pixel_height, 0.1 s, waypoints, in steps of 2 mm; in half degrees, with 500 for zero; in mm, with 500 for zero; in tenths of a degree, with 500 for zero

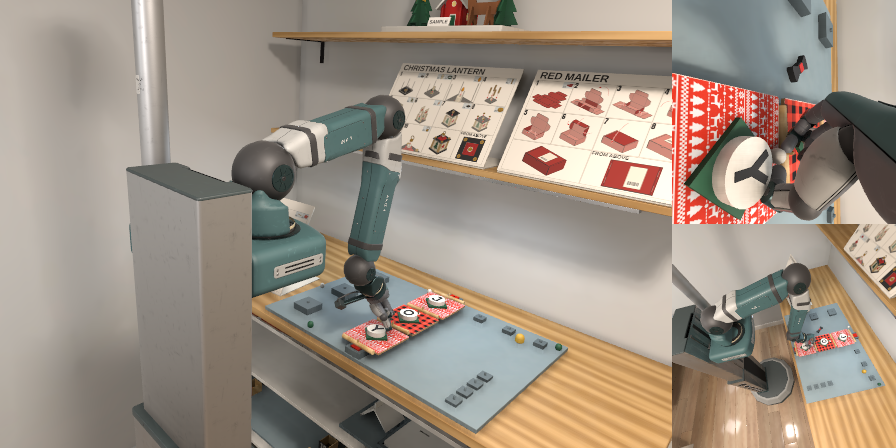R 183 659 1185, 48 86 -14, 13 9 99, 8, tips 17 29 107, 19 61 107, 7 43 68. Base. Camera 1582, 2 30 95, 100 -5 0

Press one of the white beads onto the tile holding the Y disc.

R391327461500502500501t500499499i500503500m500500499 B500500500
